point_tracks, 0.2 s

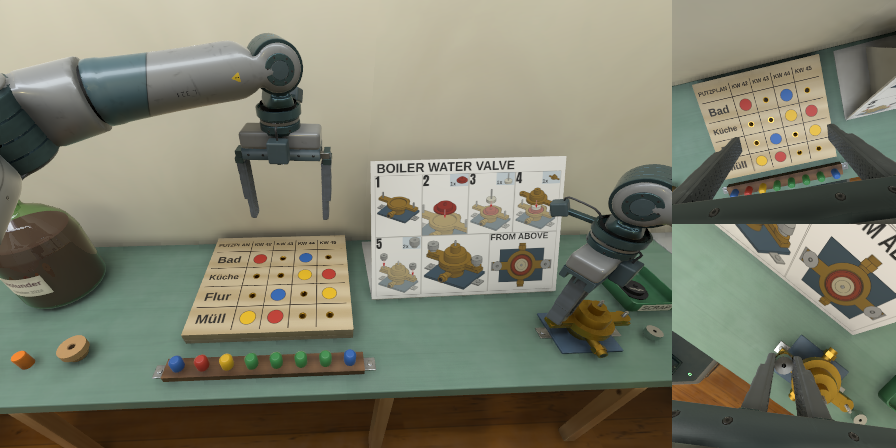R 423 164 580, 0 78 62, 85 -33 41, 25. L -89 -26 603, 0 78 62, 100 3 -3, 128. Base. Camera 564, 0 -78 -62
0: (593.6, 265.9, 0.506)
1: (553.7, 316.0, 0.571)
2: (567.0, 305.2, 0.590)
10: (282.7, 152.6, 0.529)
11: (327.0, 210.6, 0.601)
12: (251.5, 208.5, 0.606)
base: (0.000, 0.000, 0.000)

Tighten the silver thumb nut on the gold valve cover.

0: (593.9, 265.6, 0.505)
1: (550.9, 309.8, 0.581)
2: (570.4, 310.8, 0.579)
10: (282.7, 152.6, 0.528)
11: (327.1, 210.4, 0.601)
12: (251.6, 208.5, 0.606)
